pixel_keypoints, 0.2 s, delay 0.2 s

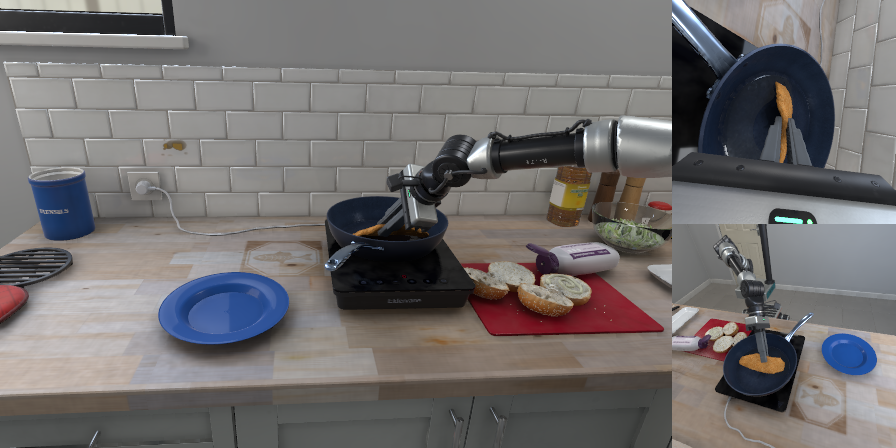R 110 9 978, -37 44 82, -6 -89 45, 10. Camera 487, 2 -92 -39

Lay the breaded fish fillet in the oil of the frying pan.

R574469502548513503546500500
